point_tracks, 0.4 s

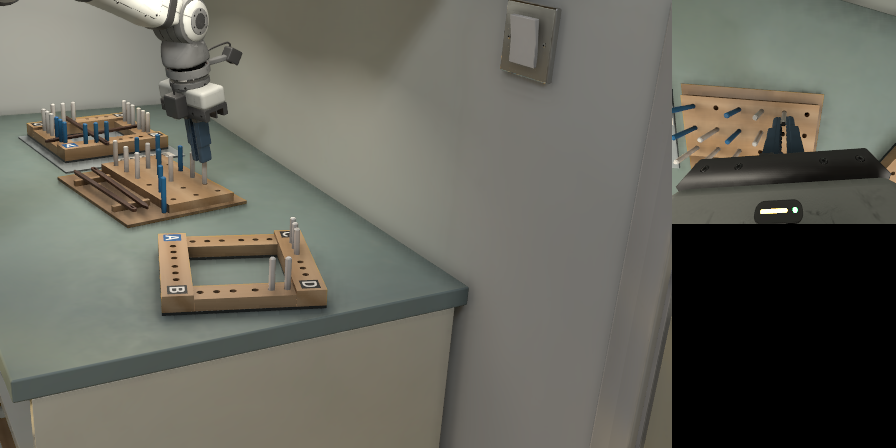R -222 -116 1455, 7 88 48, 74 27 -61, 6. Base. Camera 1303, 5 -93 -36
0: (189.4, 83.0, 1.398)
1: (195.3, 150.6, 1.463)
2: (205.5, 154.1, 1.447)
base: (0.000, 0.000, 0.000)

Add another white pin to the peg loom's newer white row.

0: (192.5, 49.2, 1.340)
1: (199.8, 121.6, 1.403)
2: (207.9, 124.2, 1.390)
